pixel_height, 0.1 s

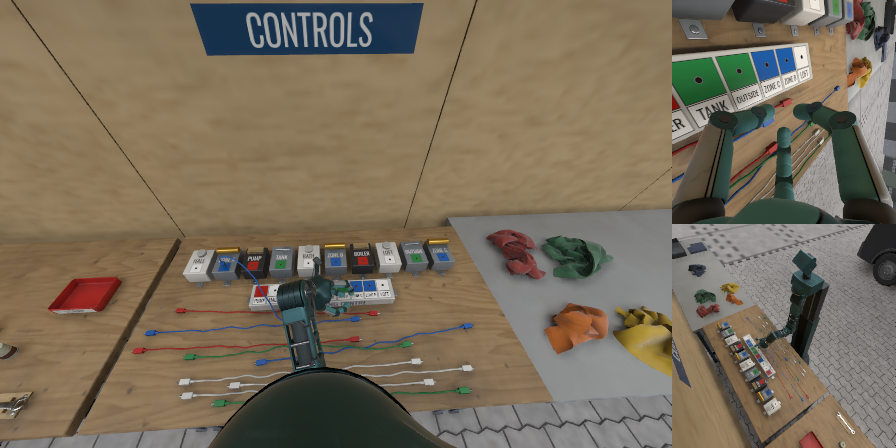R 30 670 330, 73 66 19, 59 -47 -65, 27, tips 0 -22 153, 19 11 152, -19 11 153. Base. Camera 771, 0 72 70, 100 0 0

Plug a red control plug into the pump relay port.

R355301080509531507500i500500500m500501500 B500500500
